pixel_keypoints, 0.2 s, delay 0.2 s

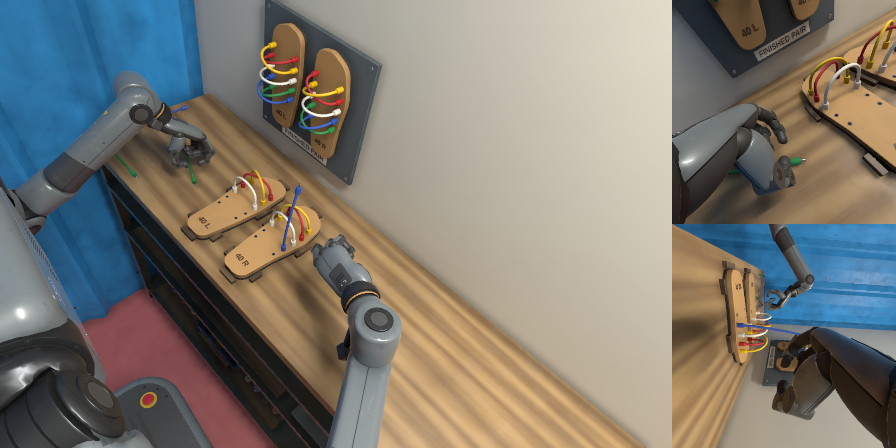R 14 61 805, 23 -26 94, -76 -65 0, 8, tips 17 29 108, 25 64 109, 6 44 75, -13 40 67. L -360 -145 1022, -9 82 56, -73 33 -60, 8, tips 17 -29 107, 25 -64 109, 6 -44 75, -13 -41 67. Base. Camera 779, 15 -64 -75

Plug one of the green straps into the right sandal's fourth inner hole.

R491579500512553500500536500t500499500i500500500m500500500r500500500 L348354535353423529360420525t500501501i500500500m500500500r500500500 B500500500
